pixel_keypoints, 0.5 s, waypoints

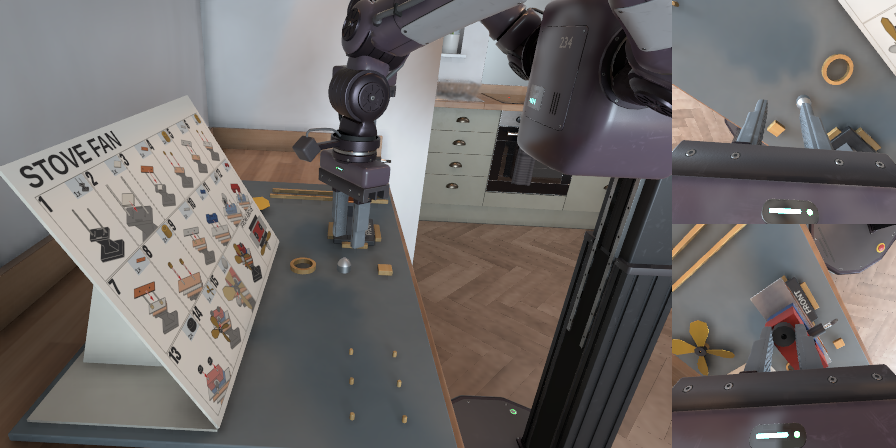R 47 -172 824, -4 91 41, 86 24 -44, 24. L 19 15 662, -5 91 40, -57 -36 73, 36. Base. Camera 381, 5 -91 -40

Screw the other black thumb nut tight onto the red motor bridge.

R528266500509361504537368496 L517400500 B499500500
